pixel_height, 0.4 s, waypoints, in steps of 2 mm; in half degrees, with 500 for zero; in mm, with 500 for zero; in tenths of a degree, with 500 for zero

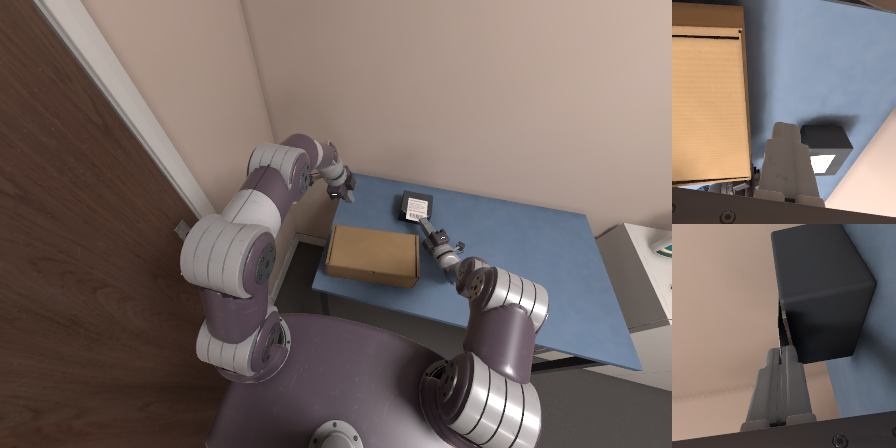R 331 798 558, -31 1 95, -1 100 -1, 0. L 44 663 558, 35 93 12, 25 -21 95, 0. Base. Camera 1679, 0 82 57, 100 0 0

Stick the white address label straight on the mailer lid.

R426221490500494500504 L345211506500500500503 B500500500
